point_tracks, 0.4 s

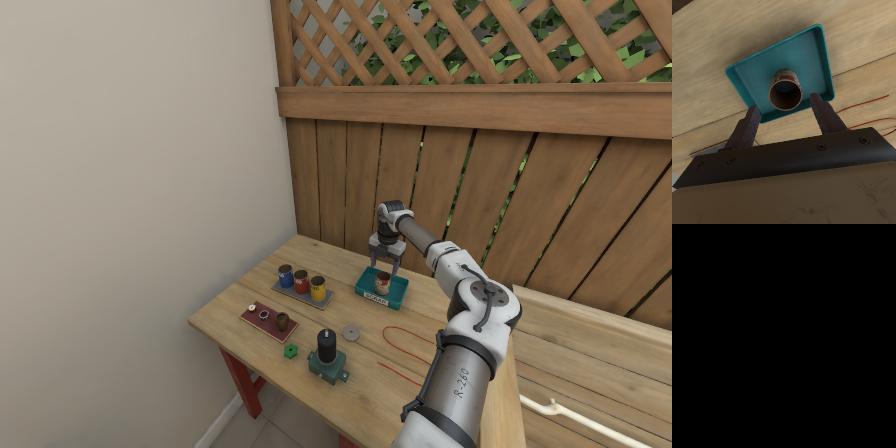R 168 155 793, 0 86 51, 79 31 -53, 70. Base. Camera 650, 0 -86 -50
0: (386.6, 238.9, 0.732)
1: (371.5, 261.9, 0.817)
2: (394.6, 272.5, 0.769)
base: (0.000, 0.000, 0.000)

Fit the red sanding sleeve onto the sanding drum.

0: (365.5, 233.6, 0.721)
1: (354.4, 256.3, 0.812)
2: (372.7, 269.6, 0.751)
